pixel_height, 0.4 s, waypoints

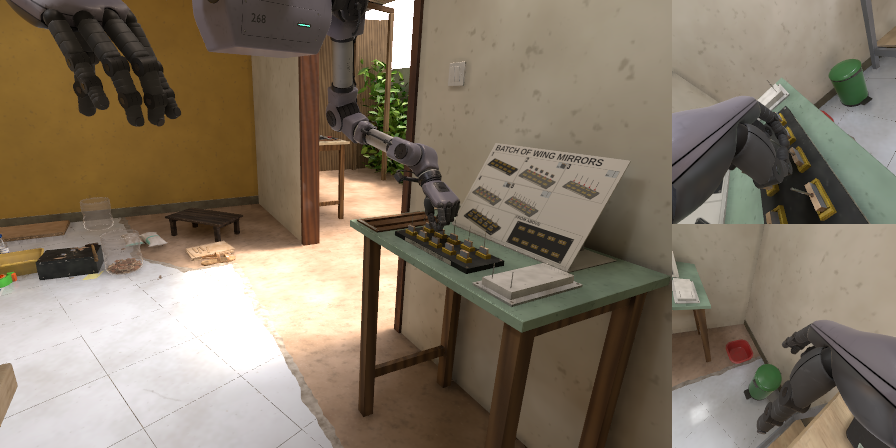R -218 9 419, 7 98 17, 89 1 -46, 96, tips 15 -12 123, 26 105 124, 5 106 125, -16 106 122, -40 102 103. L 280 342 1019, 6 99 -10, -33 11 94, 0, tips 15 -40 108, 21 -51 110, 5 -46 62, -12 -43 55, -28 -41 50. Base. Camera 384, 0 30 95, 100 -1 0

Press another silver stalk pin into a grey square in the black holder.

R121106374t500500500 L437232039t502493497i499510493m500500500r500500500l500500500 B500500500
